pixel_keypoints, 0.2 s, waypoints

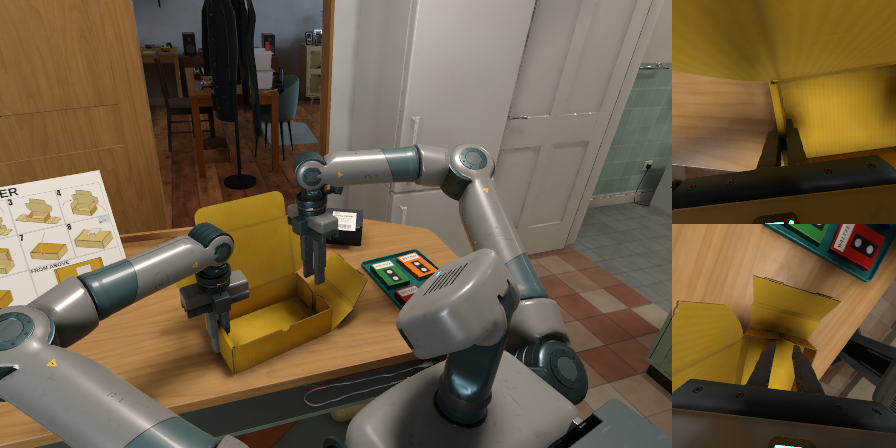R -52 121 1033, 1 90 43, 65 32 -69, 32. L -255 263 960, -6 87 50, 83 -24 51, 9. Base. Camera 1631, 5 -87 -49

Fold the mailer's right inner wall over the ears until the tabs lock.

R490485503481547499496554518 L380616505390677502380682506 B500500500
